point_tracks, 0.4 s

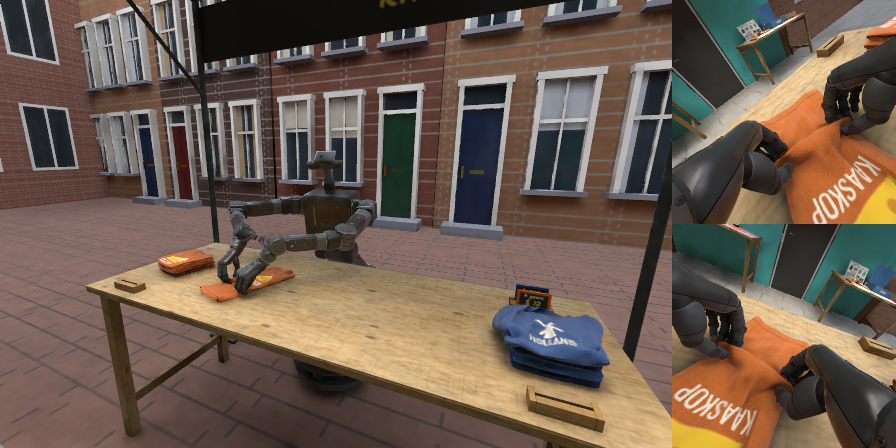R -444 242 1314, 18 98 1, -63 12 -77, 3, tips 17 43 121, 21 61 125, 4 61 124, -13 59 121, -28 61 109. L -366 260 1234, -20 90 39, 80 -8 60, 3, tips 17 -43 121, 21 -61 125, 4 -61 124, -12 -58 121, -28 -60 109. Base. Camera 545, 0 -98 -22
0: (226.5, 251.9, 1.312)
1: (234.0, 278.7, 1.323)
2: (229.2, 280.1, 1.305)
3: (0.017, 0.043, 0.121)
4: (0.021, 0.061, 0.125)
5: (0.004, 0.061, 0.124)
6: (-0.013, 0.059, 0.121)
7: (-0.028, 0.061, 0.109)
10: (246.9, 262.1, 1.188)
11: (247.0, 286.9, 1.241)
12: (241.5, 288.0, 1.227)
13: (0.017, -0.043, 0.121)
14: (0.021, -0.061, 0.125)
15: (0.004, -0.061, 0.124)
16: (-0.012, -0.058, 0.121)
17: (-0.028, -0.060, 0.109)
base: (0.000, 0.000, 0.000)

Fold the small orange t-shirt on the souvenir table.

0: (227.2, 249.7, 1.315)
1: (234.5, 276.4, 1.324)
2: (230.4, 277.7, 1.309)
3: (0.017, 0.053, 0.116)
4: (0.021, 0.052, 0.122)
5: (0.005, 0.057, 0.123)
6: (-0.013, 0.058, 0.121)
7: (-0.027, 0.060, 0.109)
10: (247.7, 260.0, 1.188)
11: (247.8, 284.7, 1.241)
12: (243.0, 285.8, 1.230)
13: (0.017, -0.055, 0.116)
14: (0.021, -0.050, 0.122)
15: (0.004, -0.057, 0.123)
16: (-0.012, -0.057, 0.121)
17: (-0.027, -0.059, 0.109)
